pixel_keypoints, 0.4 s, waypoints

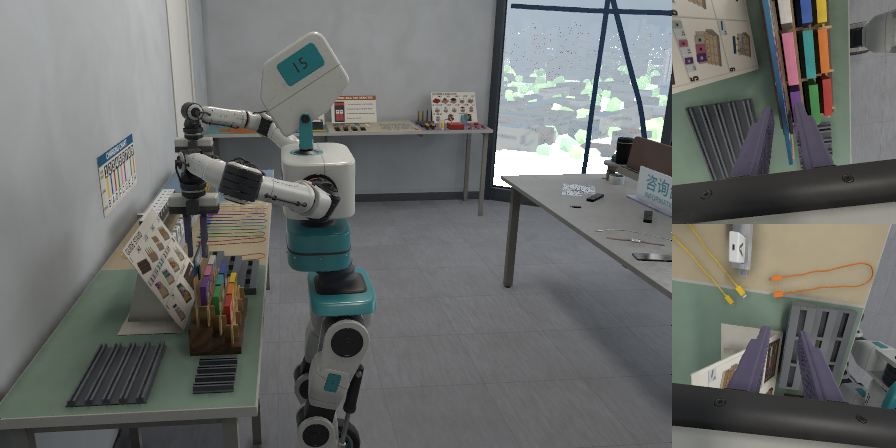R -503 -145 2211, 0 96 29, 100 -2 7, 34. L -385 79 1703, -1 95 31, 100 -1 8, 26. Base. Camera 864, 0 -95 -31

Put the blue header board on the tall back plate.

R359390500 L369450491388512492354513490 B500500500
